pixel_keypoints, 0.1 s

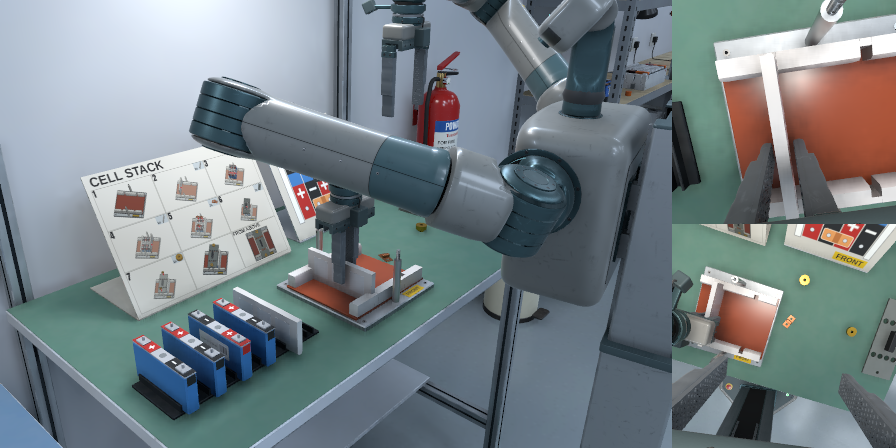R 143 -254 1295, -1 92 40, 54 -33 77, 128. L 18 104 1266, -1 92 40, 67 -29 69, 24. Base. Camera 1510, 1 -92 -40

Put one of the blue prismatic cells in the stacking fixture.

L509491498517564503499578494 B500500500
